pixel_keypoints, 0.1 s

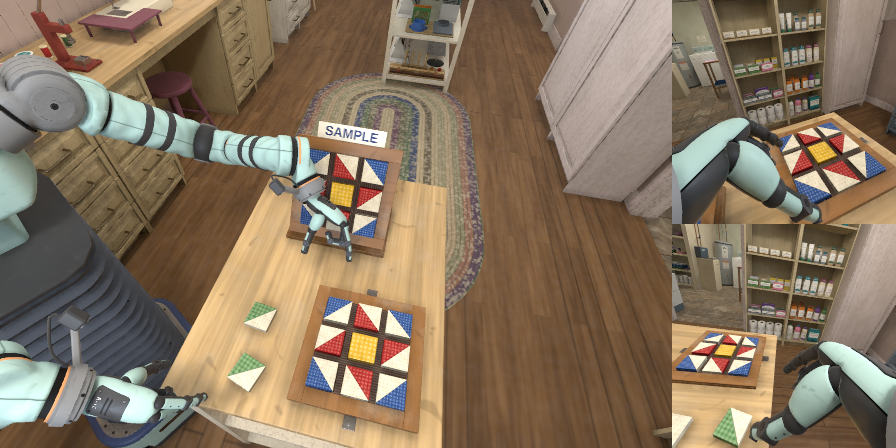R -224 228 479, 31 15 94, 83 44 -34, 45, tips 13 0 105, 13 79 105, 6 36 62. L -18 57 658, -14 96 23, -98 -17 11, 53, tips 13 5 105, 12 -84 105, 6 -36 62. Base. Camera 705, 3 -64 -77

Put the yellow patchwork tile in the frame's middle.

R265781500332714498360751502t500501500i500500500m500500500 L493433505465517505503527504t500500500i500500500m500500500 B500500500
